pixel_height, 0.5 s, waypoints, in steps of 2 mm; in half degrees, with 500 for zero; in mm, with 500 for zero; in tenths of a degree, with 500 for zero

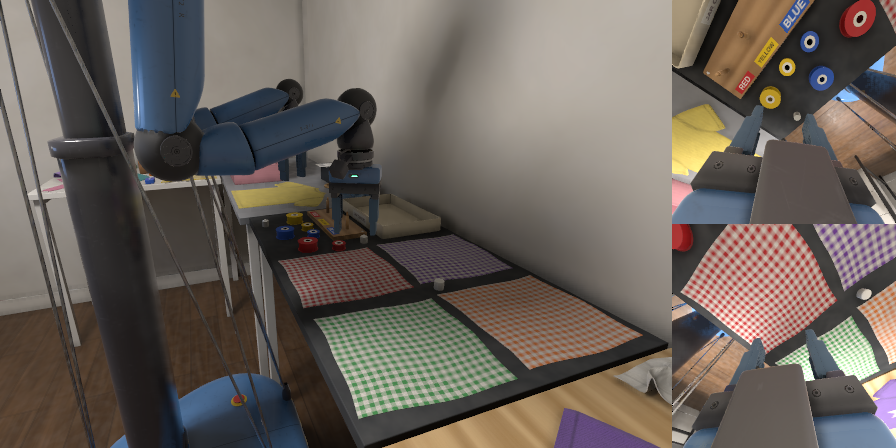R 35 251 721, 0 100 0, 98 0 -20, 60. L -128 220 1101, 0 100 0, -63 0 -78, 58. Base. Camera 1151, 0 32 95, 100 1 0

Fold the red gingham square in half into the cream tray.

R356225454499472500490 L306184462500529499492 B500500500
